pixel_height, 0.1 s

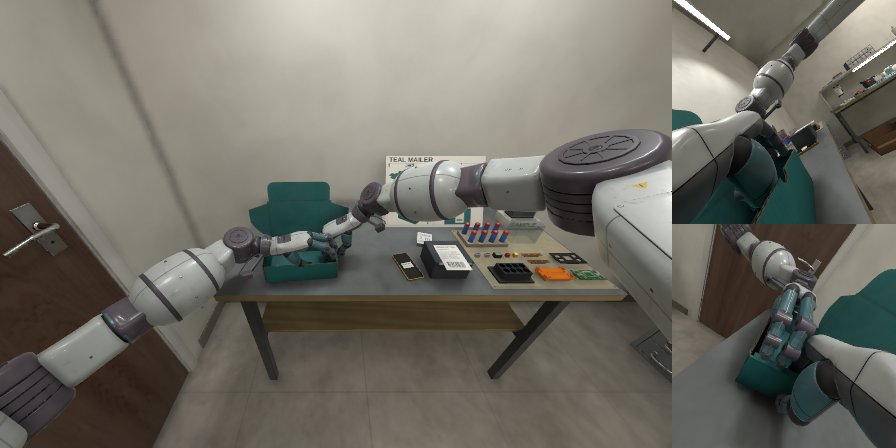R -7 534 590, -9 100 1, -100 -9 -1, 4, tips 21 48 151, 28 70 153, 6 74 153. L -42 499 524, 68 73 13, -72 69 -13, 56, tips 22 -23 153, 30 -98 155, 6 -103 155. Base. Head 0 34. Camera 560, 0 56 83, 100 0 0

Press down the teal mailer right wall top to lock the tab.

R332254024500500500496t501521492i500481492m501493497 L322264042498501503486t500500500i500508500m500514499 B500500500 E499500
